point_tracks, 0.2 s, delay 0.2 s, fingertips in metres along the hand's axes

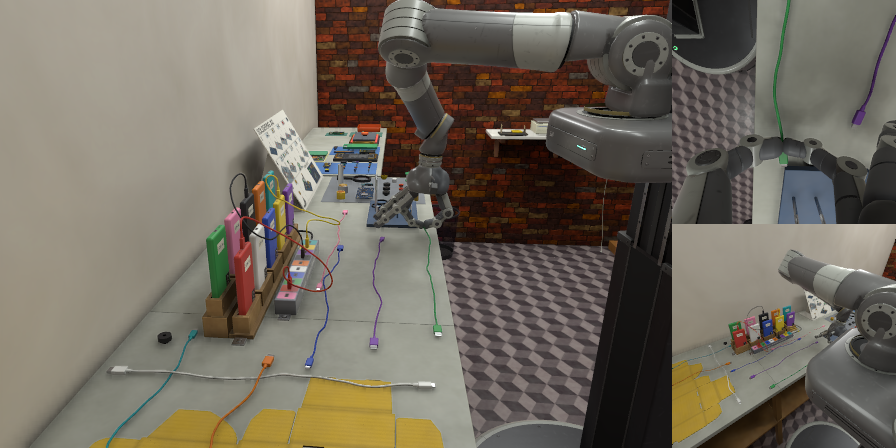R 239 8 1443, -5 94 35, -100 -7 4, 0, tips 0 -13 158, 30 124 158, 0 7 161, -30 125 157. Base. Camera 1338, -1 -94 -34
0: (426.5, 184.1, 1.401)
1: (425.3, 226.2, 1.443)
2: (418.1, 225.7, 1.444)
3 thumb: (0.000, -0.013, 0.158)
4 index: (0.030, 0.124, 0.158)
5 middle: (0.000, 0.007, 0.161)
6 ring: (-0.030, 0.125, 0.157)
base: (0.000, 0.000, 0.000)

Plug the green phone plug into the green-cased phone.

0: (426.4, 182.8, 1.399)
1: (425.2, 225.1, 1.440)
2: (417.9, 224.6, 1.441)
3 thumb: (0.000, -0.007, 0.154)
4 index: (0.030, 0.125, 0.156)
5 middle: (0.000, -0.004, 0.154)
6 ring: (-0.030, 0.126, 0.156)
